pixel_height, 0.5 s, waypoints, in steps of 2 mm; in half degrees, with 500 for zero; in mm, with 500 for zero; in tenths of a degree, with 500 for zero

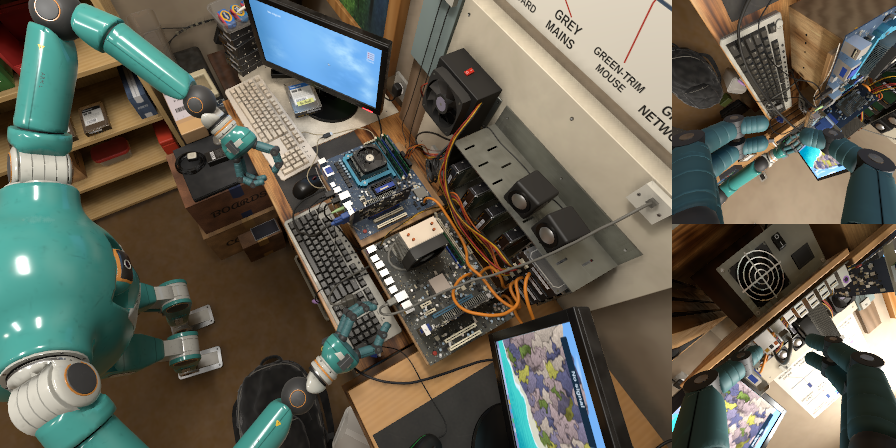R 106 821 142, 73 -6 68, -59 -55 59, 46, tips 0 -32 145, 12 31 146, -12 31 147. L -151 774 480, 63 63 -46, 77 -59 24, 30, tips 0 24 130, 12 -23 131, -12 -23 131. Base. Camera 1776, 2 91 42, 100 -2 0

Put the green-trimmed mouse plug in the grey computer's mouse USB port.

R364324466533502531501t500500500i500500500m500500500 L270177501500500500500t500500500i500500500m500500500 B500500500
